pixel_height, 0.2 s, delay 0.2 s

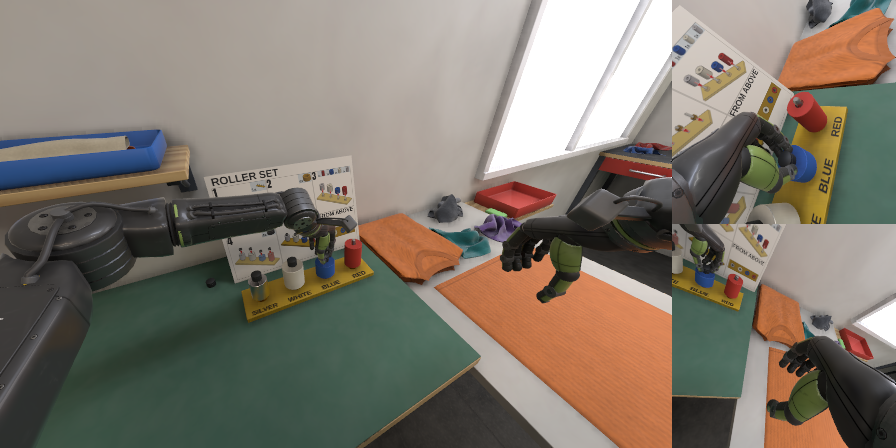R 300 264 267, 0 100 -1, -8 1 100, 49, tips 14 15 124, 21 79 125, 4 79 125, -13 80 122, -28 81 110. L -29 405 495, 0 100 1, -31 1 -95, 15, tips 16 -31 124, 22 -60 125, 5 -61 125, -13 -55 122, -28 -56 109. Base. Head 0 32. Camera 495, 0 52 85, 100 0 0

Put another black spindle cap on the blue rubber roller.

R526277231500500500501t500500500i500500500m500500500r500500500l500500500 L324255089500500500505t500504500i500497500m500497500r500496500l500496500 B500500500 E501500
